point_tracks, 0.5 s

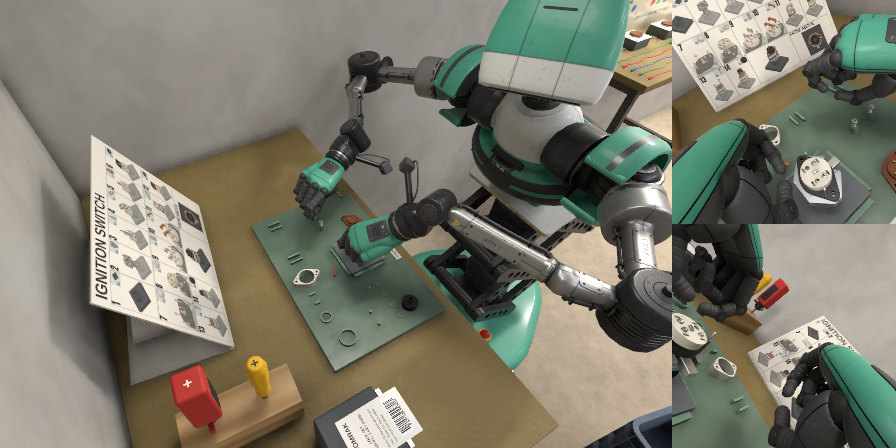R -61 -15 896, -45 84 31, -30 18 -94, 2, tips 17 34 106, 18 60 108, 6 43 74, -9 40 66, -22 39 59. L 52 49 848, -7 39 92, 98 -16 14, 0, tips 17 -36 106, 18 -59 108, 6 -43 73, -10 -41 64, -21 -39 60. Base. Camera 745, 0 -67 -74
0: (331.8, 169.3, 0.859)
1: (309.8, 215.6, 0.906)
2: (306.1, 217.3, 0.885)
3: (0.017, 0.034, 0.106)
4: (0.018, 0.060, 0.108)
5: (0.006, 0.043, 0.074)
6: (-0.009, 0.040, 0.066)
7: (-0.022, 0.039, 0.059)
10: (367.9, 224.4, 0.737)
11: (364.1, 245.4, 0.849)
12: (354.9, 247.0, 0.846)
13: (0.017, -0.036, 0.106)
14: (0.018, -0.059, 0.108)
15: (0.006, -0.043, 0.073)
16: (-0.010, -0.041, 0.064)
17: (-0.021, -0.039, 0.060)
base: (0.000, 0.000, 0.000)

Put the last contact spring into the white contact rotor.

0: (331.9, 169.2, 0.858)
1: (309.8, 215.5, 0.906)
2: (306.2, 217.2, 0.885)
5: (0.006, 0.043, 0.075)
7: (-0.021, 0.039, 0.059)
10: (369.0, 227.5, 0.748)
11: (370.2, 265.7, 0.837)
12: (360.6, 267.1, 0.834)
15: (0.007, -0.044, 0.075)
16: (-0.010, -0.040, 0.066)
